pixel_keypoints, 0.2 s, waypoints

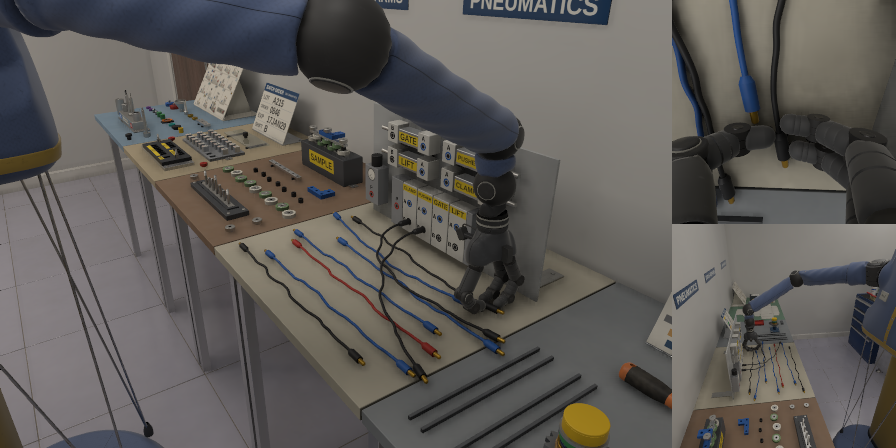R 310 169 1097, 6 92 40, 85 -25 46, 9, tips 0 -20 158, 15 5 159, -15 16 160. Base. Camera 639, -3 -90 -43

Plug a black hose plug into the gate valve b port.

R652530490646612492653607488t500511496i500495497m500493497 B500500500
